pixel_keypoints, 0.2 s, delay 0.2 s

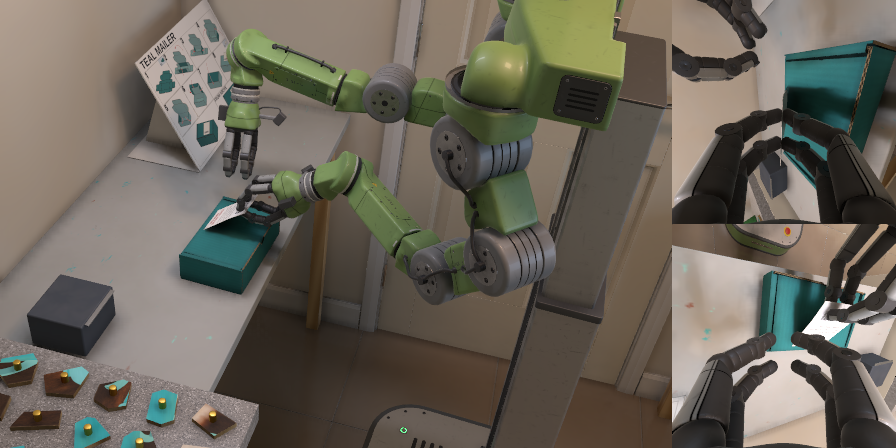R -209 -116 1760, -12 96 27, -9 26 -96, 16, tips 19 -16 147, 18 16 146, -18 16 146, -18 -16 147. L -182 -37 1691, -84 22 50, 45 80 40, 0, tips 18 4 145, 18 -8 145, -18 -8 145, -18 3 144. Base. Camera 1135, 7 -79 -61

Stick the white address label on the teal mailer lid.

R396365474393445477389452473t500500500i500500500m500500500r500500500 L462467507418494507413482507t500495498i500514493m500515493r500491496 B500500500
